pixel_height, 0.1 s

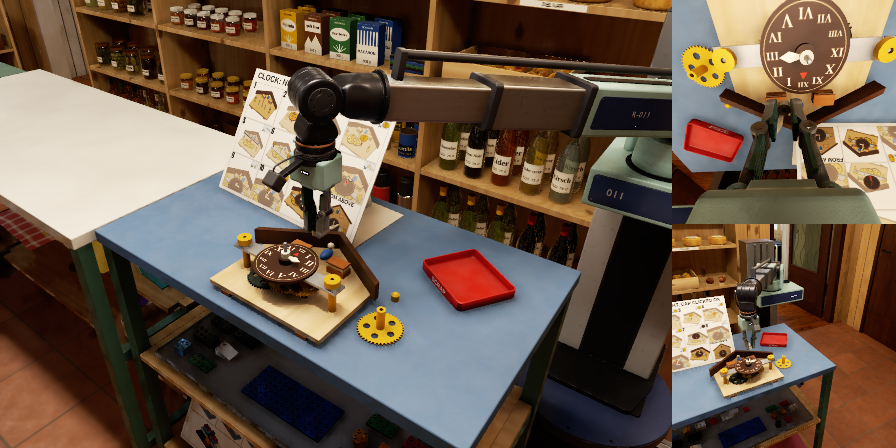R -32 482 774, -1 100 0, -78 0 62, 15. Base. Camera 621, 0 53 85, 100 0 0

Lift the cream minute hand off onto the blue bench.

R345232109500517499494 B500500500
